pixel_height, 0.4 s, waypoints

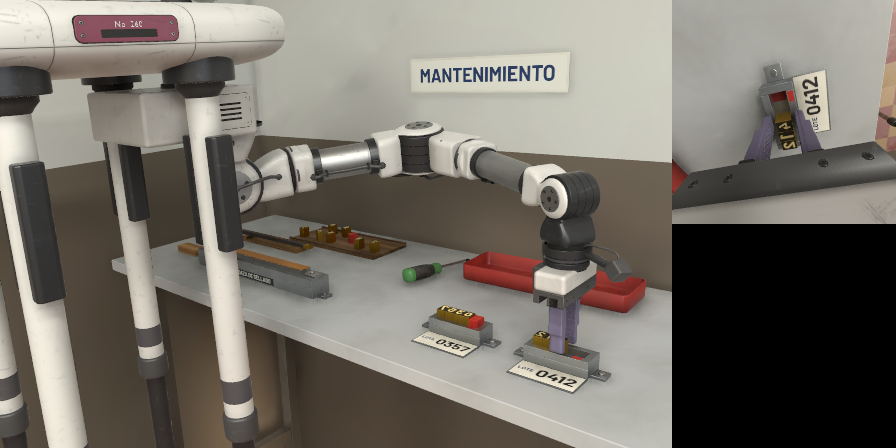R 322 432 888, 0 100 1, -69 1 -72, 31. Base. Camera 476, -1 25 97, 100 5 0

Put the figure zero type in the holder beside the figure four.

R544307084500500501496 B500501500
